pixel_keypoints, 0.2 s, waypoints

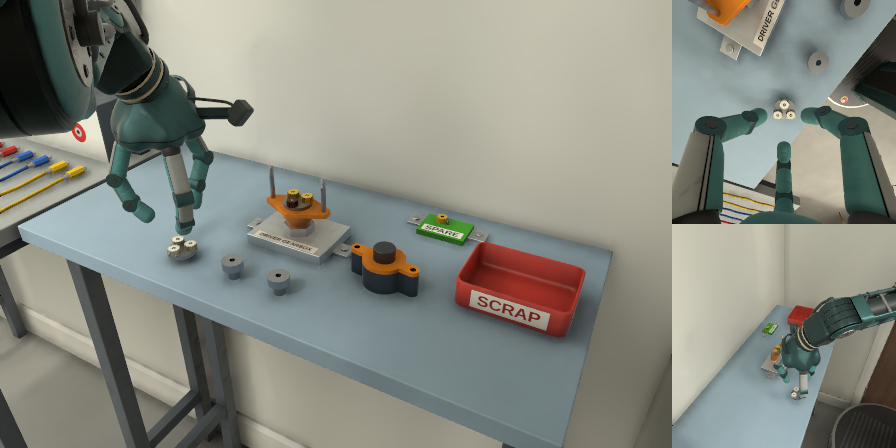R -192 -16 658, 1 85 52, -49 46 -74, 47, tips 0 -31 152, 27 16 153, -28 16 152. Base. Camera 393, -1 -85 -52

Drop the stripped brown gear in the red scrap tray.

R317308483355441482317474485t500500500i500500500m500500500 B500500500
